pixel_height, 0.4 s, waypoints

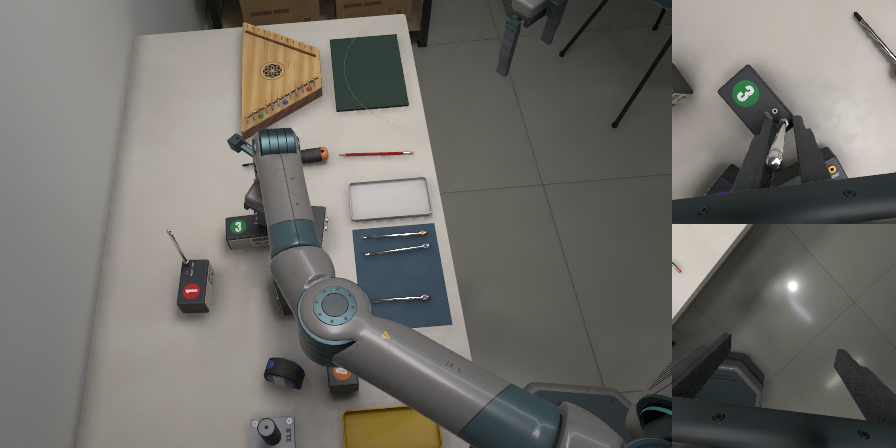R 362 914 945, 0 100 0, 77 0 64, 128. L -188 1056 647, -20 97 10, 43 0 90, 22. Camera 1126, -4 86 51, 100 4 0

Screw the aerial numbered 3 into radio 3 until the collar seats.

R524052212500500500500 L267210072500411501500
